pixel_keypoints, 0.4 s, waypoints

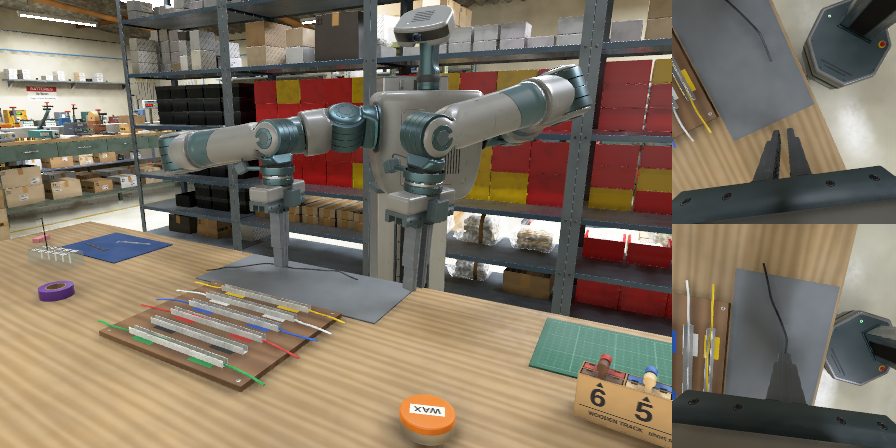R -116 78 995, 1 97 25, 50 -22 83, 0. L 139 103 836, -4 95 30, 75 -17 64, 13. Camera 350, -1 -97 -25

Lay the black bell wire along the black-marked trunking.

R471479504470562506476559502 L582488500
